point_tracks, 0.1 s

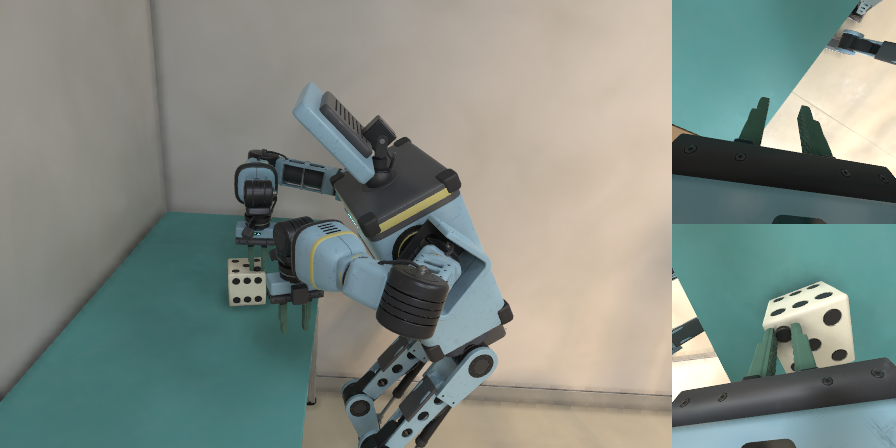R -212 113 1442, -7 92 39, -100 -3 -9, 18. L -88 215 1134, -4 92 39, 94 -9 32, 36. Base. Camera 786, 5 -92 -39
0: (256.9, 224.2, 1.395)
1: (263.6, 265.2, 1.444)
2: (249.3, 264.8, 1.441)
10: (294.2, 274.4, 1.087)
11: (306.3, 322.4, 1.143)
12: (280.7, 326.4, 1.125)
base: (0.000, 0.000, 0.000)

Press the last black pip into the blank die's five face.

0: (256.9, 224.5, 1.396)
1: (261.9, 265.4, 1.444)
2: (251.0, 265.1, 1.441)
